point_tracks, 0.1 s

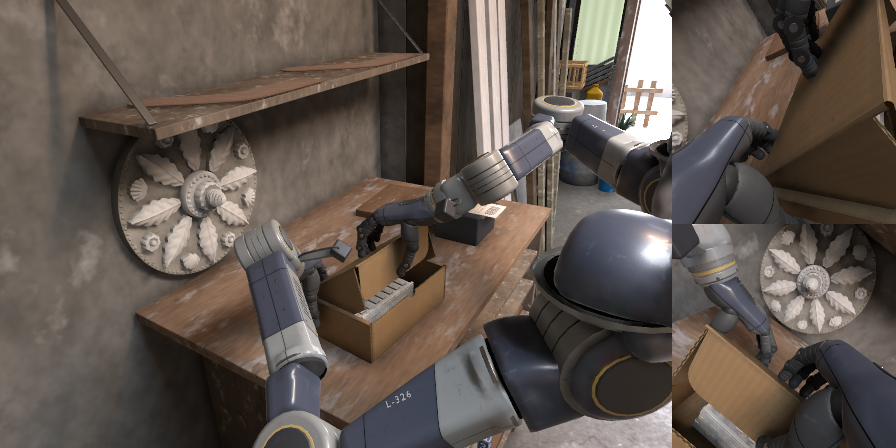R 81 63 864, -25 85 46, -85 -42 32, 61, tips 16 7 124, 21 82 125, 4 82 125, -13 77 122, -28 79 109. L -31 142 884, 21 82 52, -10 55 -83, 88, tips 15 5 124, 21 -99 125, 4 -98 125, -13 -99 122, -28 -98 105. Base. Camera 559, -6 -90 -42
0: (401.3, 199.2, 0.809)
1: (400.6, 268.1, 0.851)
2: (360.9, 248.2, 0.877)
3: (0.016, 0.007, 0.124)
4: (0.021, 0.082, 0.125)
5: (0.004, 0.082, 0.125)
6: (-0.013, 0.077, 0.122)
7: (-0.028, 0.079, 0.109)
10: (301.5, 248.1, 0.821)
11: (313.8, 321.8, 0.839)
12: (321.5, 281.2, 0.929)
13: (0.015, 0.005, 0.124)
14: (0.021, -0.099, 0.125)
15: (0.004, -0.098, 0.125)
16: (-0.013, -0.099, 0.122)
17: (-0.028, -0.098, 0.105)
base: (0.000, 0.000, 0.000)

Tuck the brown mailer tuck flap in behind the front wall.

0: (401.4, 200.1, 0.809)
1: (400.0, 268.6, 0.852)
2: (361.7, 249.3, 0.877)
3: (0.015, 0.009, 0.124)
4: (0.021, 0.081, 0.125)
10: (301.6, 248.0, 0.821)
11: (313.9, 321.6, 0.839)
12: (321.6, 281.1, 0.929)
13: (0.015, 0.006, 0.124)
14: (0.022, -0.098, 0.125)
17: (-0.028, -0.099, 0.105)
